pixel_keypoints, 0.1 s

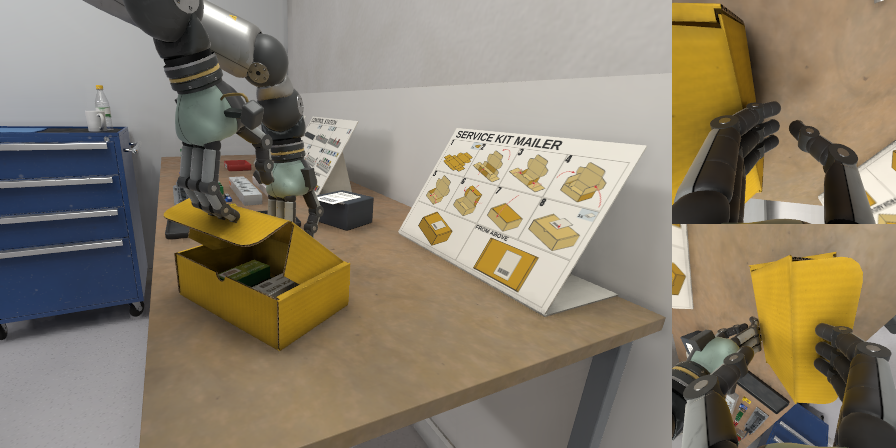R -129 -47 513, 21 79 58, -56 58 -59, 72, tips 0 -45 145, 23 43 147, 0 45 147, -23 44 147. L -63 25 683, 13 94 31, 66 -32 68, 10, tips 0 15 145, 23 -13 146, 0 -13 147, -23 -12 147. Base. Camera 310, 3 -95 -31

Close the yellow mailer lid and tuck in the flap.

R372348507429441507383496510t500499500i500500500m500500500r500500500 L455425500472515503458524497t500500500i500499500m500499500r500498500 B500500500
